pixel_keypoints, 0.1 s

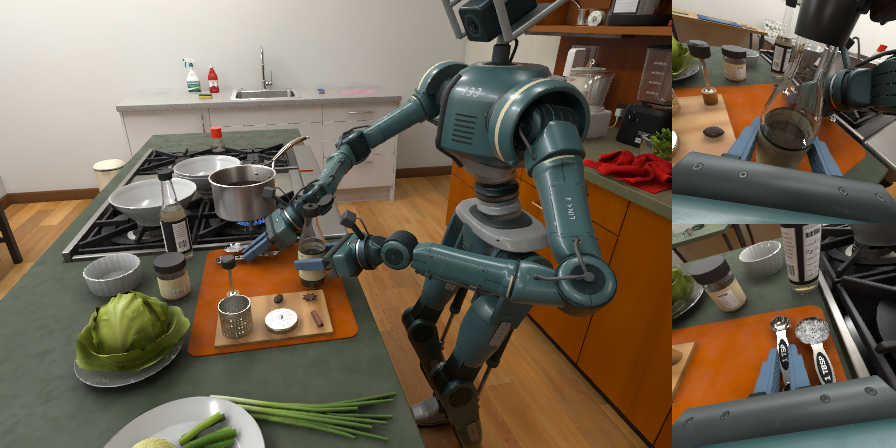R -207 71 981, -79 61 7, -25 -42 87, 13. L -59 71 882, -86 11 50, 42 -40 81, 57. Base. Camera 513, -1 -90 -44

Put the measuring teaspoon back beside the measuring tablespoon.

R452497500413551492411536507 L521542501479539495465560507 B500500500
